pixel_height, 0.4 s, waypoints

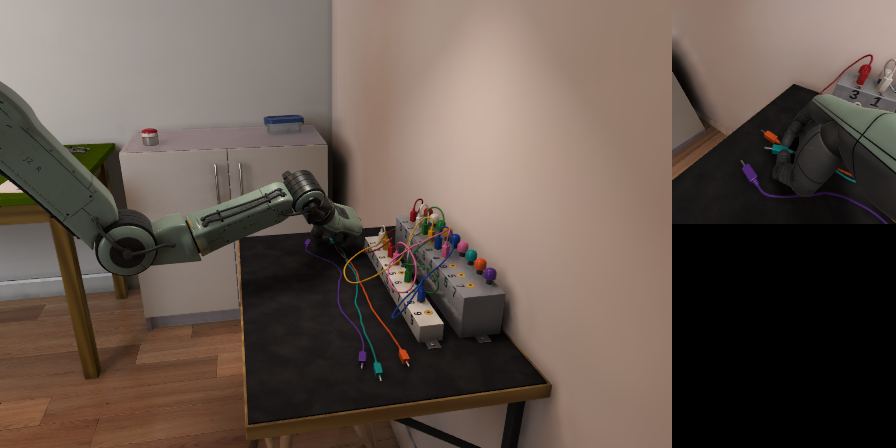R -12 516 1143, -22 87 45, 90 0 44, 0, tips 22 42 129, 24 68 131, 8 54 76, -14 51 68. Base. Camera 529, 0 38 93, 100 0 0

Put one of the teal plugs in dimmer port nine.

R342213126464490463500t503521488i505479486m500500501r500500500
